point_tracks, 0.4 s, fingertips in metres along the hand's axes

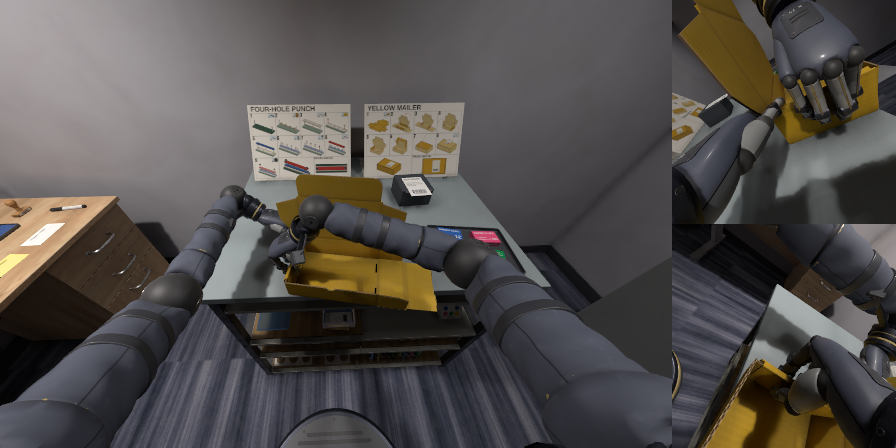R -121 126 606, 12 73 67, -98 -2 20, 3, tips 17 31 124, 21 49 125, 7 50 124, -12 51 120, -27 51 109. L -133 69 700, 31 81 50, -95 22 23, 30, tips 55 -104 75, 27 -144 97, 5 -154 102, -17 -142 102, -40 -123 85. Base. Head -2 44. Camera 1410, 0 -72 -69
0: (277.0, 239.4, 0.525)
1: (294.1, 269.8, 0.603)
2: (286.1, 269.3, 0.608)
3 thumb: (0.017, 0.031, 0.124)
4 index: (0.021, 0.049, 0.125)
5 middle: (0.007, 0.050, 0.124)
6 ring: (-0.012, 0.051, 0.120)
7 little: (-0.027, 0.051, 0.109)
10: (275.4, 213.0, 0.640)
11: (285.2, 246.6, 0.706)
12: (299.6, 243.4, 0.694)
13 thumb: (0.055, -0.104, 0.075)
14 index: (0.027, -0.144, 0.097)
15 middle: (0.005, -0.154, 0.102)
16 ring: (-0.017, -0.142, 0.102)
17 little: (-0.040, -0.123, 0.085)
base: (0.000, 0.000, 0.000)
head: (-0.034, 0.768)

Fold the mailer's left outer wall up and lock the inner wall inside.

0: (276.8, 239.6, 0.522)
1: (293.6, 270.0, 0.601)
2: (286.6, 269.6, 0.605)
3 thumb: (0.023, 0.069, 0.105)
4 index: (0.019, 0.029, 0.114)
5 middle: (0.005, 0.039, 0.118)
6 ring: (-0.012, 0.048, 0.119)
7 little: (-0.027, 0.052, 0.109)
10: (275.4, 213.2, 0.641)
11: (285.2, 246.7, 0.706)
12: (299.5, 243.6, 0.695)
13 thumb: (0.057, -0.103, 0.075)
15 middle: (0.005, -0.154, 0.101)
16 ring: (-0.017, -0.145, 0.098)
